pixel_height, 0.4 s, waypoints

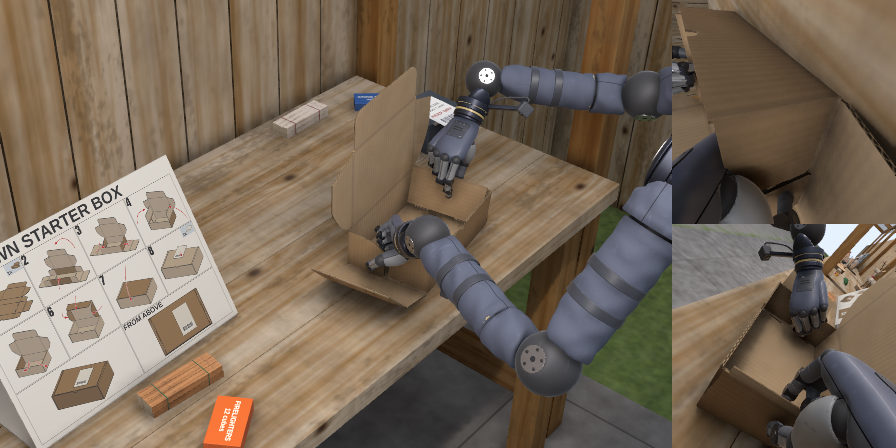R 235 1121 1705, -8 99 -11, -54 -14 -83, 7, tips 15 34 124, 16 62 124, 6 50 67, -10 43 56, -22 42 51. L 73 1156 1516, -72 64 26, -47 -18 -86, 0, tips 18 -36 107, 19 -50 107, 6 -46 63, -10 -43 56, -22 -42 51. Base. Camera 1180, 0 58 82, 100 -1 0

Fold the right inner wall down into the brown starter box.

R450197038499500499493t500508498i501495499m500498499r500500500l501499501 L369265017500500501501t505478483i503513492m500501500r500500500l500500500 B500500500
